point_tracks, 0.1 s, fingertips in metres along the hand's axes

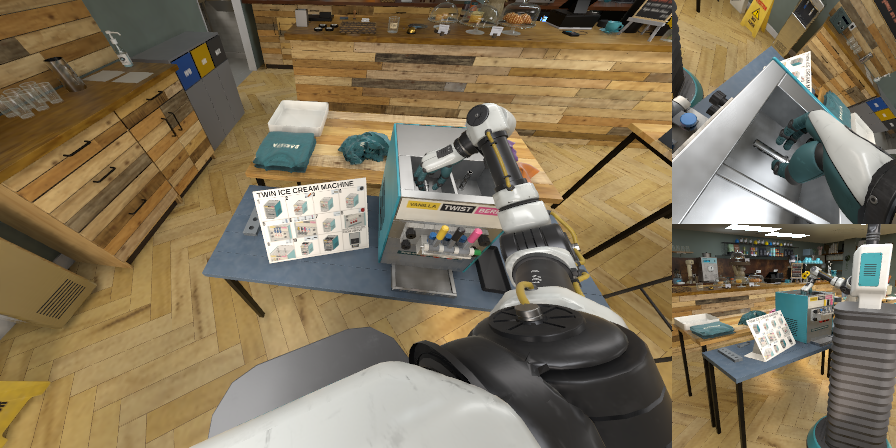R 291 -118 703, 8 57 82, -99 -5 14, 23, tips 15 28 125, 24 66 125, 6 66 125, -10 40 66, -22 39 60. Base. Head -20 52. Camera 1544, 0 -62 -79
0: (439.1, 153.9, 0.605)
1: (434.9, 185.5, 0.700)
2: (420.6, 185.1, 0.706)
3 thumb: (0.015, 0.028, 0.125)
4 index: (0.024, 0.066, 0.125)
5 middle: (0.006, 0.066, 0.125)
6 ring: (-0.010, 0.040, 0.066)
7 little: (-0.022, 0.039, 0.060)
base: (0.000, 0.000, 0.000)
head: (-0.349, 0.902)

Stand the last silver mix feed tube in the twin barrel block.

0: (438.4, 155.4, 0.609)
1: (434.4, 186.5, 0.704)
2: (420.1, 186.2, 0.710)
4 index: (0.024, 0.065, 0.125)
5 middle: (0.006, 0.066, 0.126)
6 ring: (-0.010, 0.039, 0.065)
7 little: (-0.021, 0.039, 0.059)
